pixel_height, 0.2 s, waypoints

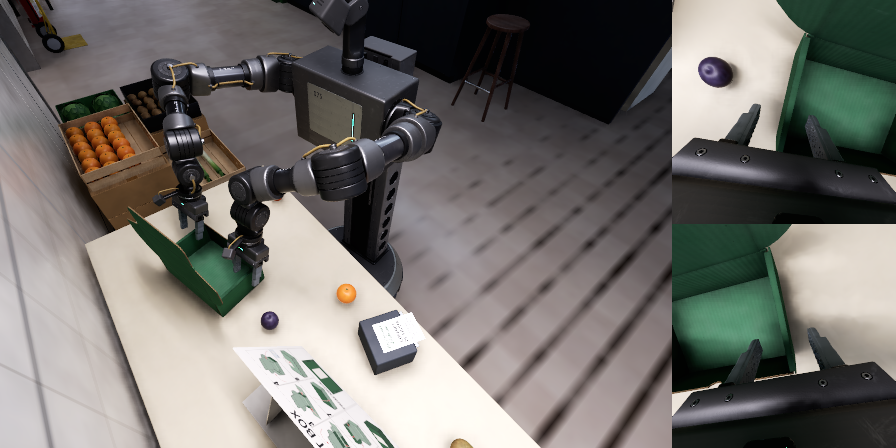R -444 828 695, -18 95 -24, -80 0 61, 65. L -247 828 535, -19 95 -25, -80 0 60, 64. Base. Camera 921, 0 75 66, 100 -1 0

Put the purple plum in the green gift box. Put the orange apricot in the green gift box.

R206215112510494494500 L255282110503500497498 B500500500
